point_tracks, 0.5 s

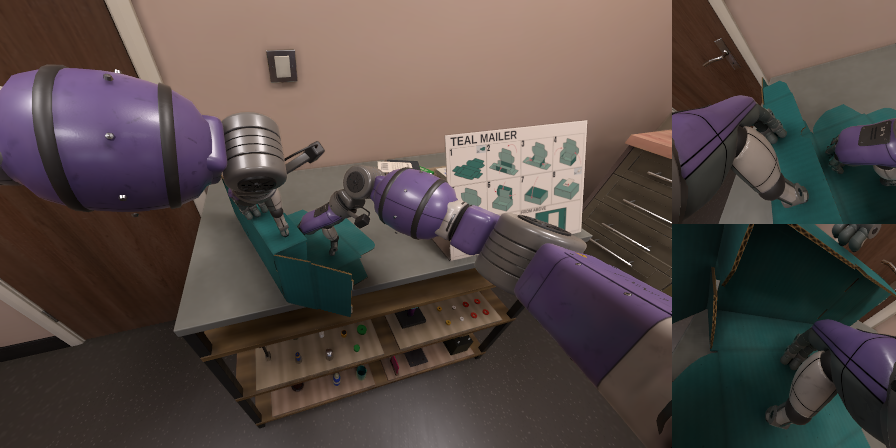R -47 68 627, -1 77 64, -100 -6 6, 60, tips 13 11 124, 21 85 125, 4 86 125, -13 86 122. L -127 -9 487, 12 67 74, 65 51 -57, 70, tips 17 -5 125, 21 -90 125, 4 -90 125, -12 -92 122. Base. Head -14 40. Camera 1312, 0 -77 -64
0: (314.1, 212.2, 0.550)
1: (332.0, 251.0, 0.625)
2: (300.8, 248.8, 0.630)
3: (0.013, 0.011, 0.124)
4: (0.021, 0.085, 0.125)
5: (0.004, 0.086, 0.125)
6: (-0.013, 0.086, 0.122)
10: (247.5, 167.9, 0.398)
11: (282.6, 230.7, 0.461)
12: (259.6, 207.7, 0.512)
13: (0.017, -0.005, 0.125)
14: (0.021, -0.090, 0.125)
15: (0.004, -0.090, 0.125)
16: (-0.012, -0.092, 0.122)
base: (0.000, 0.000, 0.000)
head: (-0.250, 0.698)

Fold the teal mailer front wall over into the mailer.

0: (329.0, 198.4, 0.514)
1: (335.5, 247.8, 0.574)
2: (307.1, 240.4, 0.580)
3: (0.015, 0.016, 0.124)
4: (0.021, 0.080, 0.125)
5: (0.004, 0.081, 0.125)
6: (-0.013, 0.078, 0.122)
10: (252.2, 172.1, 0.406)
11: (287.1, 234.8, 0.466)
12: (262.2, 209.6, 0.522)
13: (0.012, 0.001, 0.124)
15: (0.003, -0.092, 0.125)
